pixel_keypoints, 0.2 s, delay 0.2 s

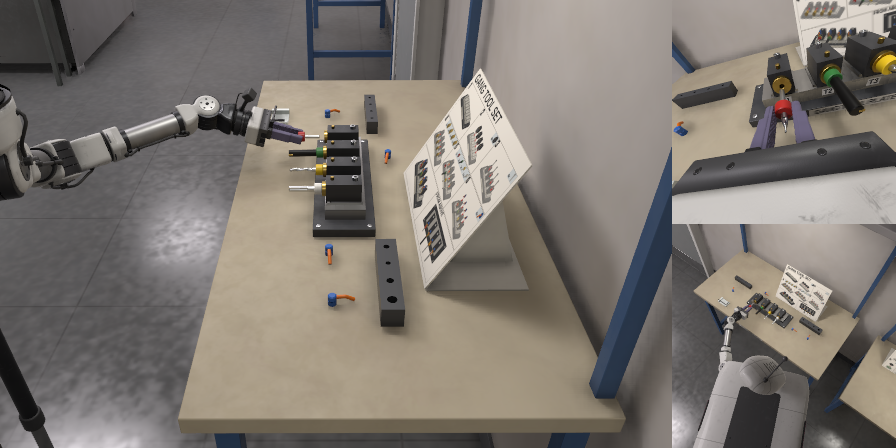R -94 -214 1489, 96 23 15, -1 57 -82, 23. Base. Camera 1610, 0 -82 -57

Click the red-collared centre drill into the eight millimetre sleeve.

R417349500465365493465371506
